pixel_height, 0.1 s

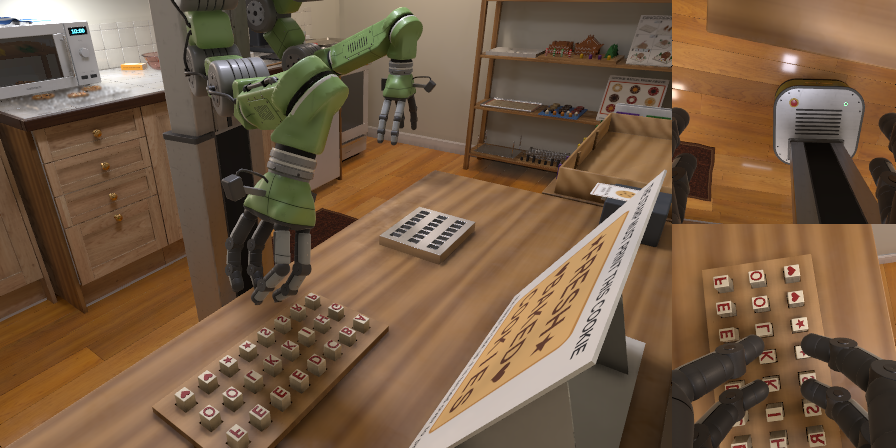R -106 354 512, -29 90 -33, -72 2 69, 25, tips 18 -21 146, 18 20 146, -18 20 146, -18 -20 146. L 158 359 1225, 0 100 0, -46 0 -89, 126, tips 18 74 147, 18 -74 147, -18 -74 147, -18 74 147. Base. Camera 486, -1 46 89, 100 2 0

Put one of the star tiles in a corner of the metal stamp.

R247294132498491503500t500501500i500501500m500501500r500499500 L397130127500500500500 B500500500
